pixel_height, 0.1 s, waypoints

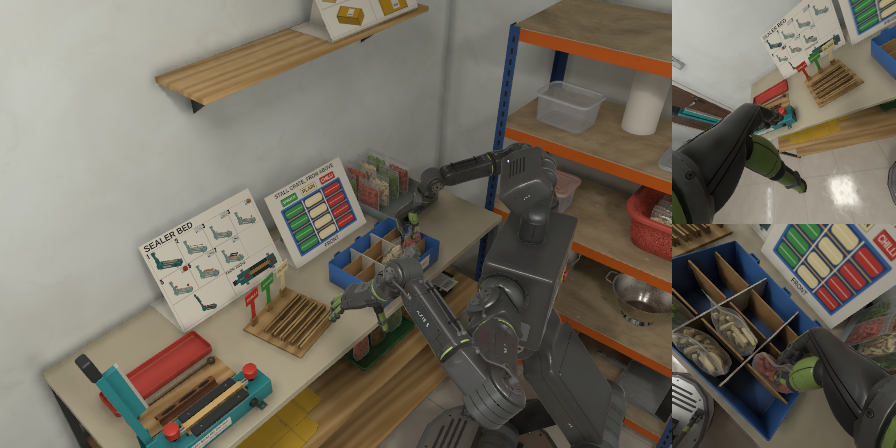R 207 1259 1605, 16 96 -23, -88 24 41, 2, tips 15 37 125, 21 54 125, 5 54 124, -10 40 66, -21 39 59. L 24 1016 983, 0 100 0, 88 0 -48, 96, tips 15 12 123, 21 -106 124, 4 -106 125, -13 -107 122, -28 -104 102. Base. Camera 1361, -2 60 80, 100 4 0

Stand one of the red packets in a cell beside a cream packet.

R409234102500500499517t500487499i503515500m502515501r500500499l499501499 L361319344 B500499500
